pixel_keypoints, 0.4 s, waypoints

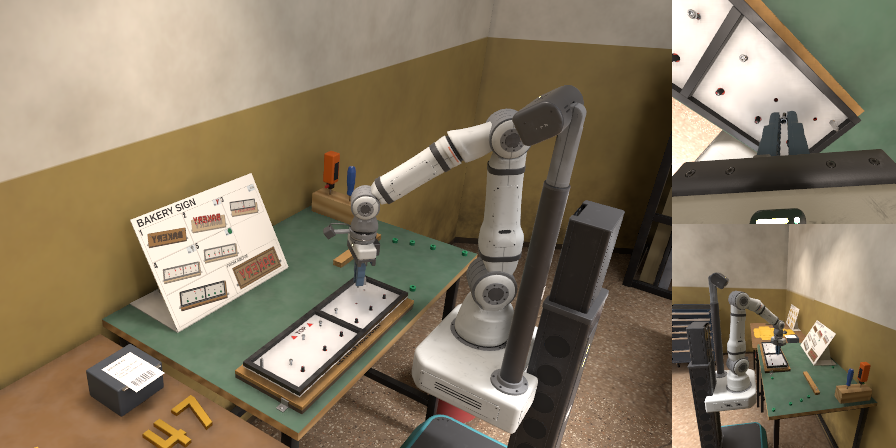R 60 146 1582, -6 89 46, -23 -46 86, 8. Base. Camera 1762, 6 -89 -45

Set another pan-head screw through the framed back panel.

R523543504521605505519599501 B500500500
